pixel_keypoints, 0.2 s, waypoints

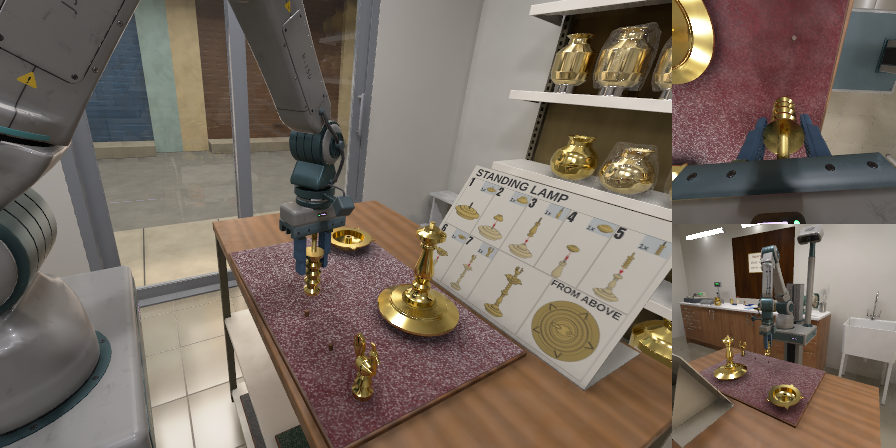R -45 74 625, -6 92 39, -78 20 -59, 39. Camera 447, 6 -92 -40

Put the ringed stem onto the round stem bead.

R498420464502510471487524464
